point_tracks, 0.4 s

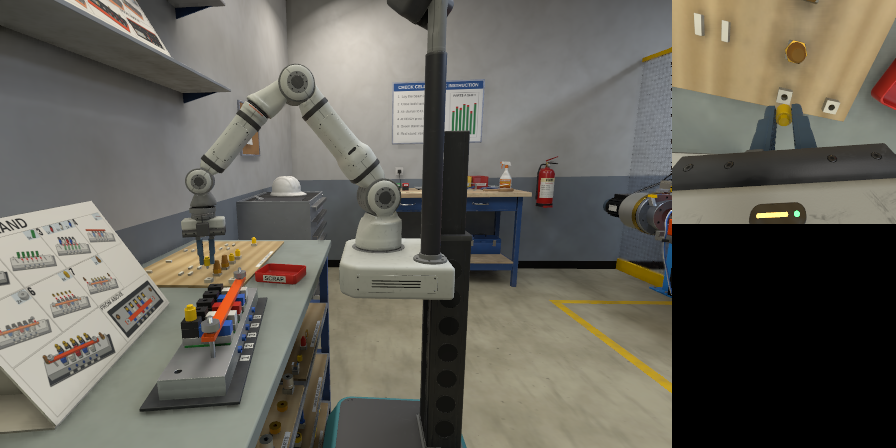R -367 102 1008, 2 98 18, 97 -6 24, 17. Base. Camera 347, -2 -98 -18
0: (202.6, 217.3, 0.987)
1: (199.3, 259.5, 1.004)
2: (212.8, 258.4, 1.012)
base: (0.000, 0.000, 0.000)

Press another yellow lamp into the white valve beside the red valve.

0: (200.7, 210.0, 0.925)
1: (198.9, 254.9, 0.942)
2: (209.9, 254.1, 0.949)
